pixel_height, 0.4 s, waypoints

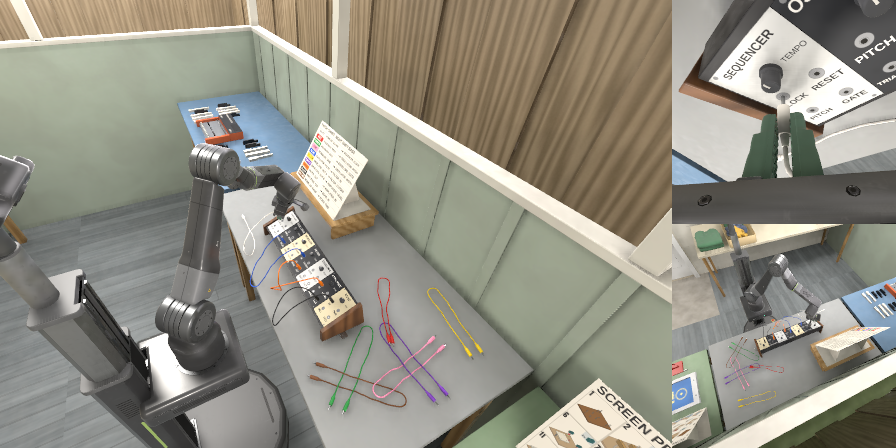R -216 897 1098, -25 91 34, -25 28 -93, 10. Base. Camera 1012, 2 65 76, 100 -2 0

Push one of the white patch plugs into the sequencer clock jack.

R280216105498500499490 B500500500
